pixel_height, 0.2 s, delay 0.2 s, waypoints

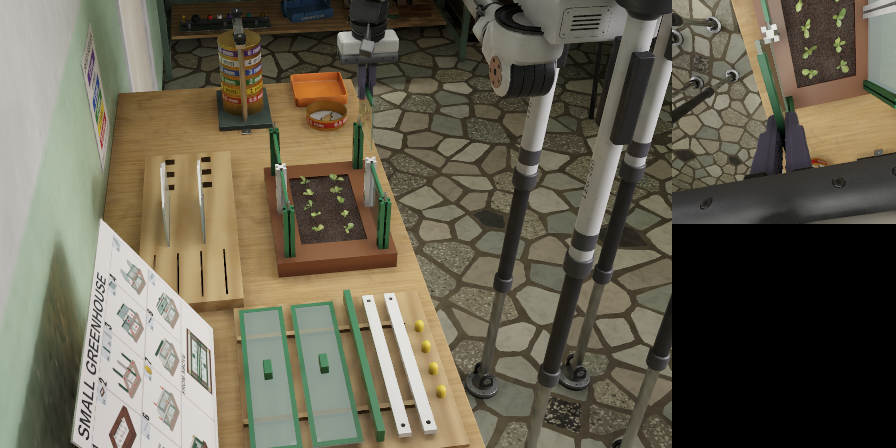R 68 761 1424, -1 100 0, -99 -1 -16, 5. Base. Camera 1013, 1 61 79, 100 -1 0

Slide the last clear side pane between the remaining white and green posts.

R364096242499501501495 B500500500
